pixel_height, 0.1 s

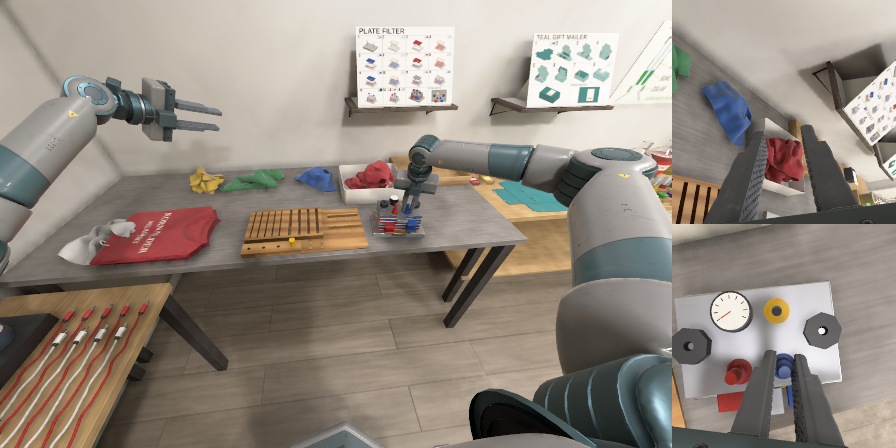R 266 504 668, 7 96 26, 96 0 -28, 16. L -355 199 695, 52 35 78, 44 -89 11, 34. Base. Head -18 41. Camera 615, 0 65 76, 100 0 0

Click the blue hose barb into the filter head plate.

R406207114499500500492 L214119415500500500500 B500500500
